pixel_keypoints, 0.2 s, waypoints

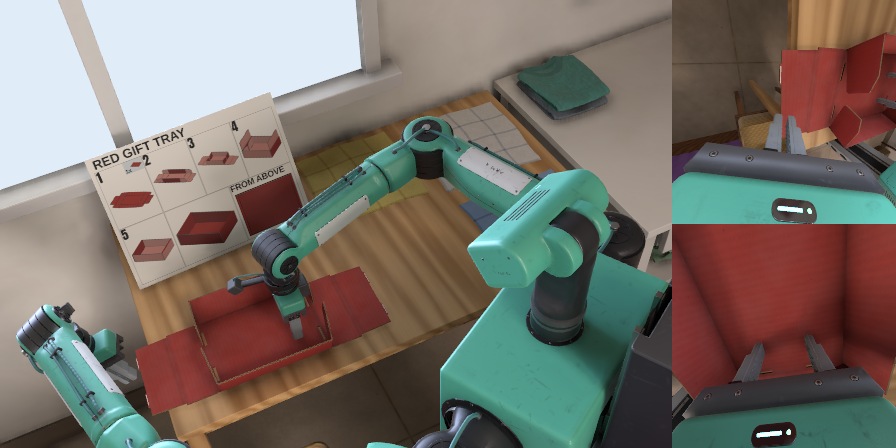R -90 197 1574, 9 68 72, -37 -65 66, 60. L -397 287 1470, 47 49 73, 85 -48 -22, 7. Base. Camera 2040, -9 -68 -72

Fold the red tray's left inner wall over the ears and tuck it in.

R448591504463670502449624505 L243698510293725511285733509 B500500500
